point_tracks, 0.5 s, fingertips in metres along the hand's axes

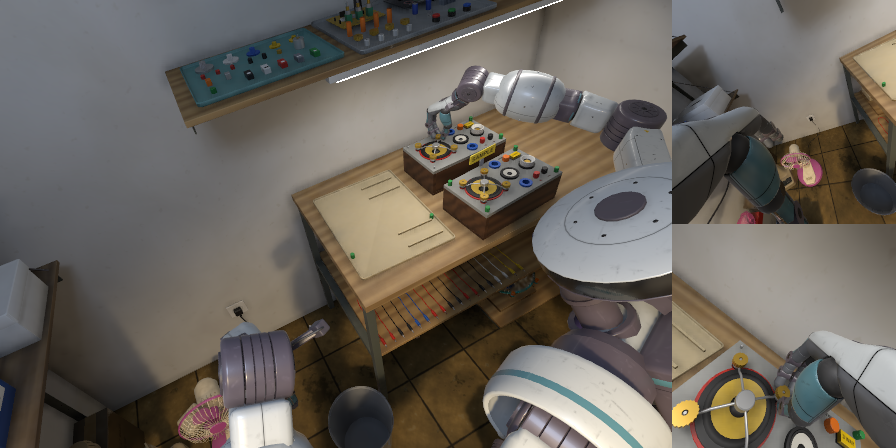R 385 -333 1418, 16 71 69, -54 -52 66, 10, tips 17 43 152, 35 74 154, 8 74 154. L -127 271 696, 16 71 69, 69 43 -59, 119, tips 21 14 152, 30 -130 154, 6 -130 154. Base. Camera 944, -16 -71 -69
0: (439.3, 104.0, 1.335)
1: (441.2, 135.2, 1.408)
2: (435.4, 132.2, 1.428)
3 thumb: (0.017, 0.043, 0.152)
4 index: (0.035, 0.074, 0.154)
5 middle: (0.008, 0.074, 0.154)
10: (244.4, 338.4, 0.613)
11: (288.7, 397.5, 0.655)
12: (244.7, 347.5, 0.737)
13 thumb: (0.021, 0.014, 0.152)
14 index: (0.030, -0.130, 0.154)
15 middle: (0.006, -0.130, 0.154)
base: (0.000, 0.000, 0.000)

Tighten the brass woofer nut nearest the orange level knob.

0: (439.1, 103.7, 1.334)
1: (439.4, 134.6, 1.410)
2: (436.8, 132.1, 1.425)
3 thumb: (0.027, 0.065, 0.144)
4 index: (0.032, 0.064, 0.150)
5 middle: (0.008, 0.061, 0.149)
10: (244.1, 338.7, 0.613)
11: (288.5, 397.8, 0.655)
12: (244.5, 347.8, 0.737)
